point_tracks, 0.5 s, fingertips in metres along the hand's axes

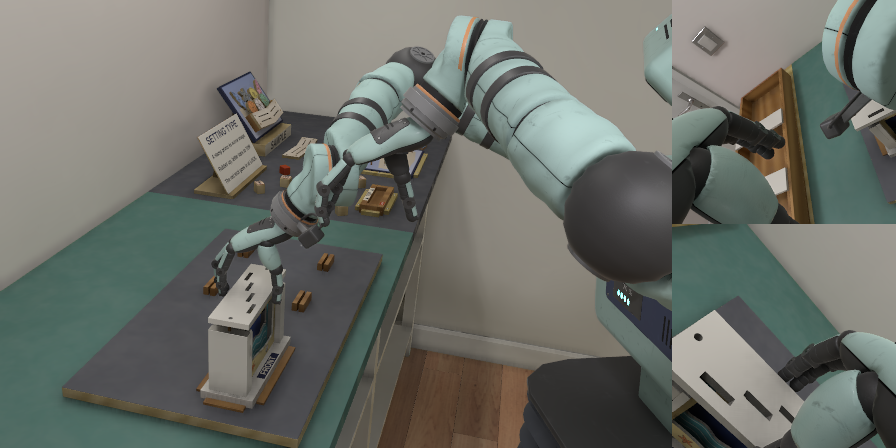R -116 91 962, -6 92 39, -97 -15 19, 62, tips 13 3 105, 17 77 106, 3 79 105. L 36 -12 786, -6 92 39, 99 -1 16, 81, tips 13 10 103, 18 -88 105, 3 -90 105. Base. Camera 622, 6 -92 -39
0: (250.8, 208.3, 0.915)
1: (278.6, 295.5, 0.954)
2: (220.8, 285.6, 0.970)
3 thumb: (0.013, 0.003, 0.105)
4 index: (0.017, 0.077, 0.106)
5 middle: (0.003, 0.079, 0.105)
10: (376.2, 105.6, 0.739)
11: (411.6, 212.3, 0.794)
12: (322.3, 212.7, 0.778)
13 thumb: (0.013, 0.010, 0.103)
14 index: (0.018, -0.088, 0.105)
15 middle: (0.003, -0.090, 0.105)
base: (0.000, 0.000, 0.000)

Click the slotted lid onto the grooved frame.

0: (250.8, 208.1, 0.915)
1: (279.9, 295.6, 0.954)
2: (219.4, 285.1, 0.970)
3 thumb: (0.013, 0.001, 0.105)
4 index: (0.017, 0.077, 0.105)
5 middle: (0.004, 0.077, 0.105)
10: (376.4, 105.6, 0.739)
11: (411.7, 212.4, 0.794)
12: (322.4, 212.7, 0.777)
14 index: (0.018, -0.090, 0.104)
